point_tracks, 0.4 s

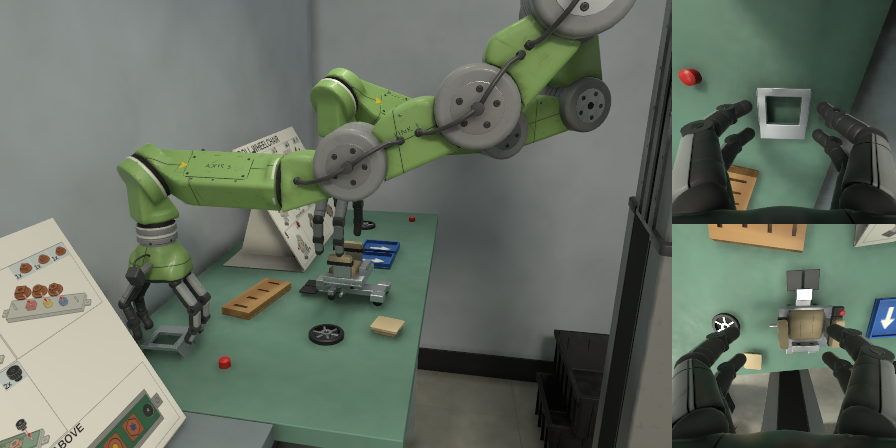R 6 25 980, 1 96 30, 31 -28 91, 97, tips 19 -57 147, 18 56 147, -18 55 147, -18 -56 147. L -272 169 865, 1 96 29, -99 -3 15, 71, tips 19 44 147, 18 -44 147, -18 -44 147, -18 44 147. Base. Camera 1245, -1 -96 -29
0: (337.9, 172.2, 0.945)
1: (328.2, 247.0, 0.927)
2: (347.6, 227.3, 1.033)
3: (0.019, -0.057, 0.147)
4: (0.018, 0.056, 0.147)
5: (-0.018, 0.055, 0.147)
6: (-0.018, -0.056, 0.147)
10: (159.1, 257.7, 0.830)
11: (141.0, 325.5, 0.872)
12: (193.8, 329.0, 0.858)
13: (0.019, 0.044, 0.147)
14: (0.018, -0.044, 0.147)
15: (-0.018, -0.044, 0.147)
16: (-0.018, 0.044, 0.147)
base: (0.000, 0.000, 0.000)

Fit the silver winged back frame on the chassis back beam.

0: (338.0, 172.2, 0.945)
1: (330.7, 244.6, 0.938)
2: (345.9, 229.1, 1.022)
3: (0.019, -0.047, 0.147)
4: (0.018, 0.038, 0.147)
5: (-0.018, 0.036, 0.147)
6: (-0.018, -0.037, 0.147)
10: (160.6, 262.1, 0.833)
11: (142.1, 329.4, 0.874)
12: (195.1, 333.2, 0.860)
